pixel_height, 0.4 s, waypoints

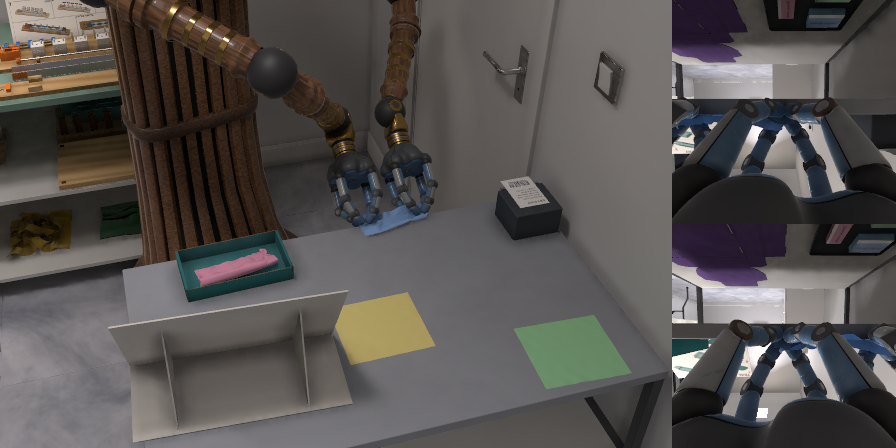R 60 1292 1629, 24 50 -83, 78 -61 -15, 11, tips 0 -15 176, 12 0 175, -1 15 176, -15 1 175. L 200 1291 1667, 23 50 -83, 59 61 53, 7, tips 0 13 176, 12 1 177, 0 -14 176, -13 0 176. Base. Camera 1296, 0 62 78, 100 1 0

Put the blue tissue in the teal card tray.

R363218006500500500489t500502499i497500499m501495497r503499499 L418208007500500500499t500501501i499499499m500501500r502500499 B500500500
